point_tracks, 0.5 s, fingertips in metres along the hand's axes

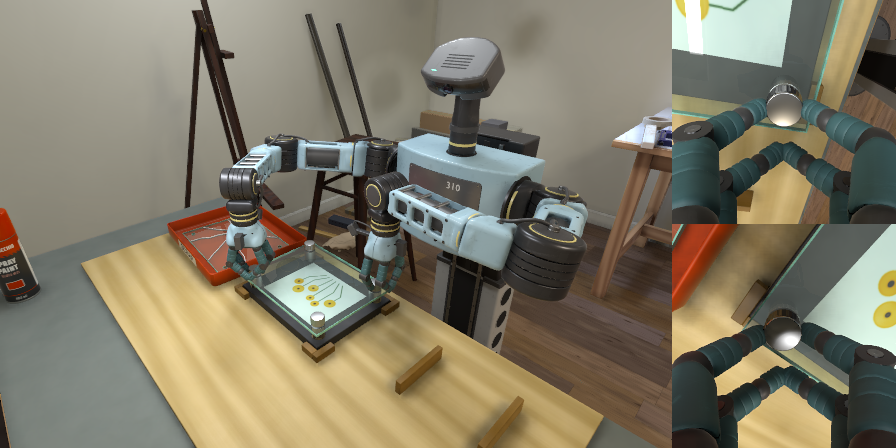R -195 112 939, 2 88 47, 99 6 -14, 21, tips 17 -19 130, 19 18 131, -19 5 126, -19 -5 126. L 102 132 885, 2 88 47, 63 -37 68, 20, tips 19 19 130, 19 -18 131, -19 -5 126, -19 4 126. Base. Camera 613, -2 -88 -47
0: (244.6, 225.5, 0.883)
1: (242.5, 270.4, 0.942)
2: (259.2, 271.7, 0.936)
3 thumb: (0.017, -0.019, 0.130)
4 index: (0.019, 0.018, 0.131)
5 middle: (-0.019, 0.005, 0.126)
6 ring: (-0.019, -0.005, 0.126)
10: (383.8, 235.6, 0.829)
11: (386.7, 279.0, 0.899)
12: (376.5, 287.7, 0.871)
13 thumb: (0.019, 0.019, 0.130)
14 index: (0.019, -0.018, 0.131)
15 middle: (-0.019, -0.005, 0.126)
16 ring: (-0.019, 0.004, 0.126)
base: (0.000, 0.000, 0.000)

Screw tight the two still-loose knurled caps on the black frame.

0: (243.3, 215.5, 0.872)
1: (235.7, 261.1, 0.933)
2: (263.6, 263.4, 0.923)
3 thumb: (0.018, -0.036, 0.131)
4 index: (0.019, 0.035, 0.131)
5 middle: (-0.019, 0.027, 0.129)
6 ring: (-0.019, -0.027, 0.130)
10: (384.1, 225.1, 0.818)
11: (390.5, 267.1, 0.897)
12: (373.1, 281.3, 0.851)
13 thumb: (0.019, 0.037, 0.130)
14 index: (0.019, -0.036, 0.131)
15 middle: (-0.019, -0.027, 0.130)
16 ring: (-0.019, 0.027, 0.130)
